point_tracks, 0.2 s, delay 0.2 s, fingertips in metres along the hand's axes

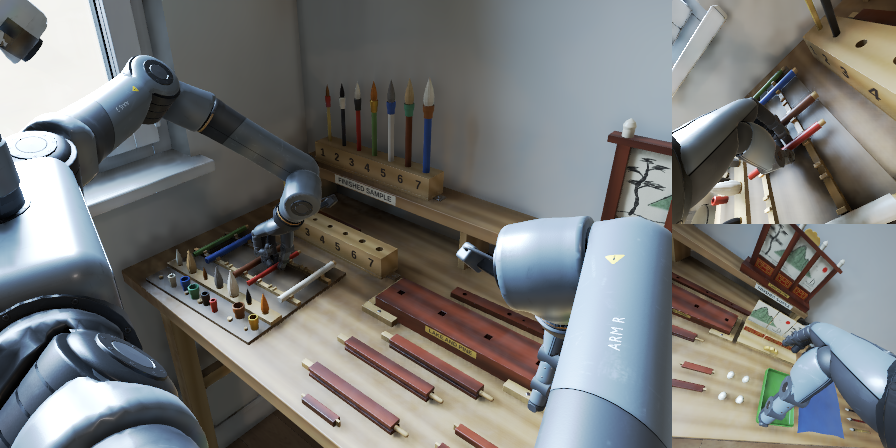R 260 165 597, 5 87 49, 87 -28 41, 96, tips 17 -13 122, 29 106 123, 6 107 125, -18 107 121. L -131 86 1244, 1 91 42, 76 27 -60, 7, tips 17 -35 123, 24 -58 125, 6 -58 124, -13 -40 64. Base. Camera 711, -5 -87 -49
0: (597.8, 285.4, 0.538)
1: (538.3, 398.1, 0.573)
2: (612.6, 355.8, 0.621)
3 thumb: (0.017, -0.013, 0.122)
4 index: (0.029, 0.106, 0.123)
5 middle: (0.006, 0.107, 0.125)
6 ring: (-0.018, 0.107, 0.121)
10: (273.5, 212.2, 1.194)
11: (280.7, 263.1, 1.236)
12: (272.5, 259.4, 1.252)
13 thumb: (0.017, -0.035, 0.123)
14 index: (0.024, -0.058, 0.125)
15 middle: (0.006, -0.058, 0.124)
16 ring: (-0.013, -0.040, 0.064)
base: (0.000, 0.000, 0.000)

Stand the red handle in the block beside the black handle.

0: (597.4, 285.1, 0.538)
1: (537.9, 397.9, 0.573)
2: (612.3, 355.5, 0.621)
10: (273.6, 197.5, 1.179)
11: (280.9, 247.7, 1.229)
12: (274.7, 244.9, 1.241)
13 thumb: (0.019, -0.048, 0.119)
14 index: (0.023, -0.051, 0.122)
15 middle: (0.006, -0.052, 0.121)
16 ring: (-0.013, -0.040, 0.059)
